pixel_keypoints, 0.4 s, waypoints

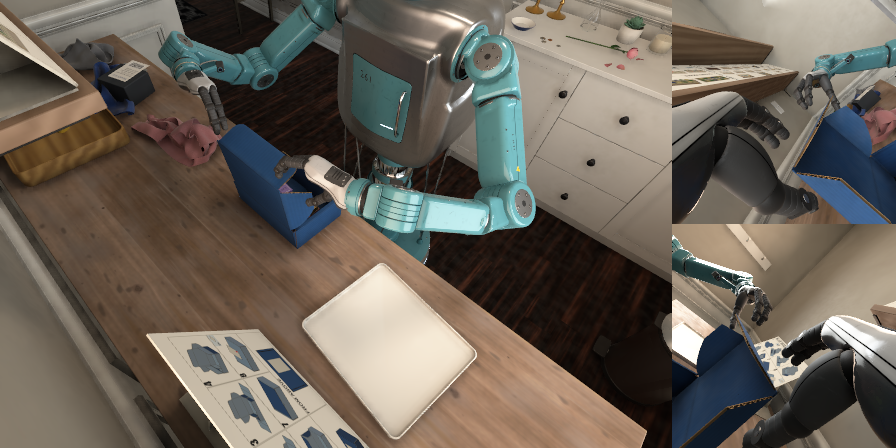R -266 -219 832, 28 92 26, 40 14 -91, 89, tips 15 -5 124, 21 99 126, 4 99 125. L -75 -75 725, -63 19 76, 61 72 33, 66, tips 15 -7 125, 21 -88 126, 4 -88 126. Base. Camera 1575, 3 -60 -80

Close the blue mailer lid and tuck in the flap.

R365283510382367502386359508t500500500i500501500m500500500 L489421518470477520435417511t500510500i500489500m500489500
